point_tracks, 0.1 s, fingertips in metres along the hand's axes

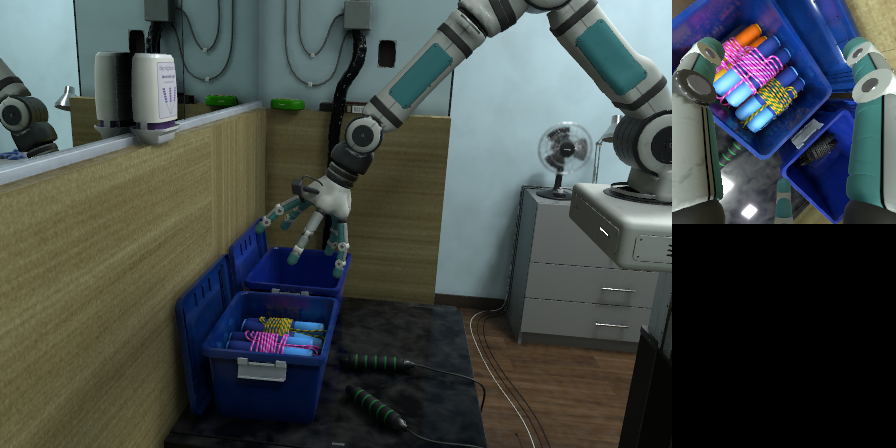R -68 43 1175, -48 84 24, 11 -21 97, 158, tips 0 -90 146, 85 -28 146, 53 73 146, -53 73 146, -86 -28 146. Camera 656, 4 -96 -27
0: (329.9, 193.2, 1.146)
1: (292.6, 256.9, 1.089)
2: (307.9, 234.5, 1.262)
3 thumb: (0.000, -0.090, 0.146)
4 index: (0.085, -0.028, 0.146)
5 middle: (0.053, 0.073, 0.146)
6 ring: (-0.053, 0.073, 0.146)
7 little: (-0.086, -0.028, 0.146)

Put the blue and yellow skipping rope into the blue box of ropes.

0: (337.7, 189.2, 1.141)
1: (297.4, 251.4, 1.085)
2: (312.6, 228.8, 1.257)
